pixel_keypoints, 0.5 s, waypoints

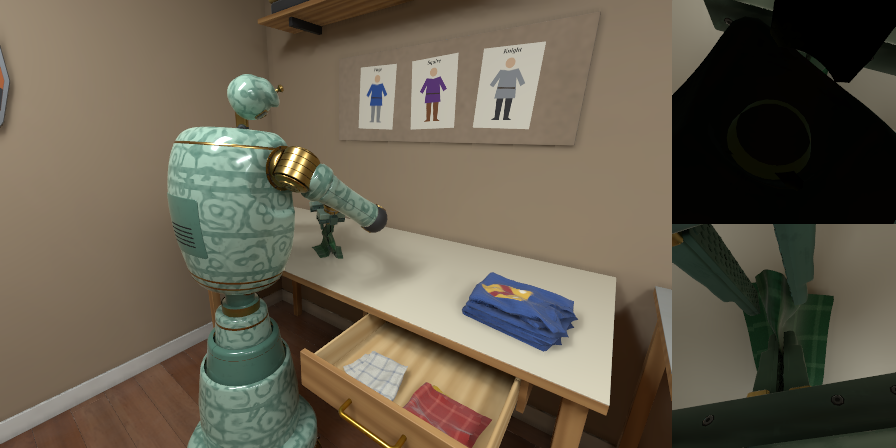R -31 46 1381, -10 84 53, 94 -10 33, 3. L -44 10 1419, 15 98 -9, -94 11 -33, 26. Base. Camera 1320, -1 -96 -29

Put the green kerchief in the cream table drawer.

R494472493490508495492508492 L482456520479495514494492520 B500500500
